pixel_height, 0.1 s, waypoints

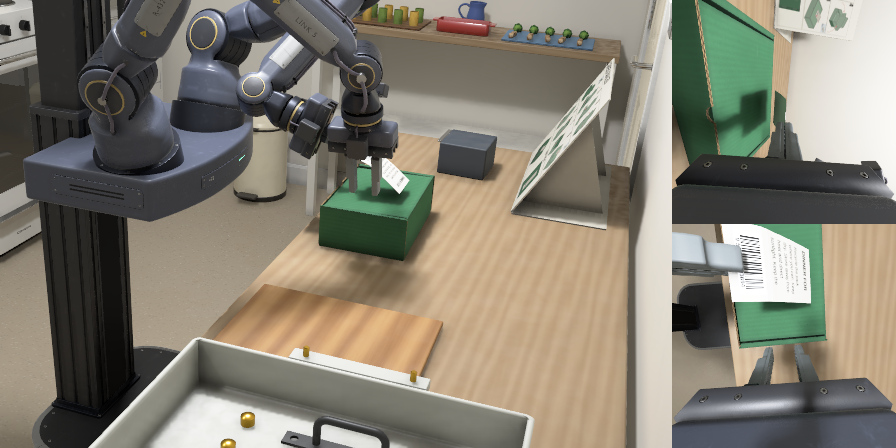R 78 511 1340, 10 98 19, 95 -4 -30, 30. L 69 485 1457, 89 34 -29, 33 -94 -11, 0. Base. Camera 644, 2 40 92, 100 -6 0

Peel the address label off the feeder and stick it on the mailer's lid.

R364185134499500500500 L359155149500500500501 B500500500
